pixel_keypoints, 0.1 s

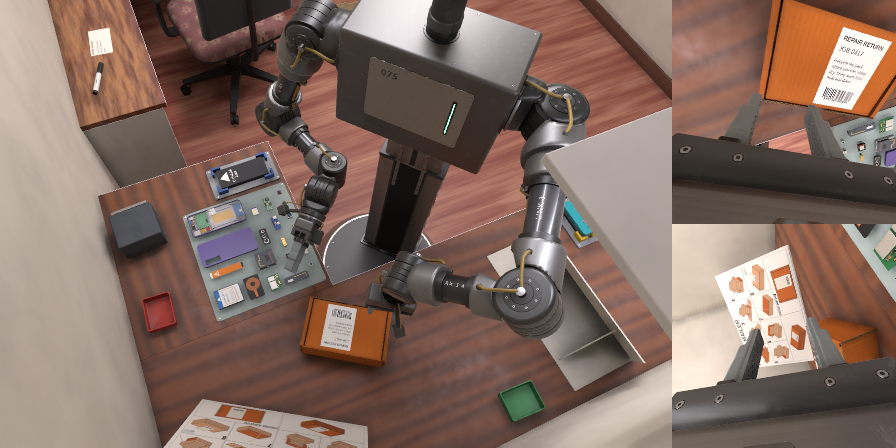R -113 109 1288, -36 92 -14, 9 18 98, 50. L 116 215 1250, -11 44 89, -98 -21 -2, 50. Base. Camera 1352, 3 -46 -89

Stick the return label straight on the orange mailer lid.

R472498501453560500457564500 L579609481551627481578637483 B500500500
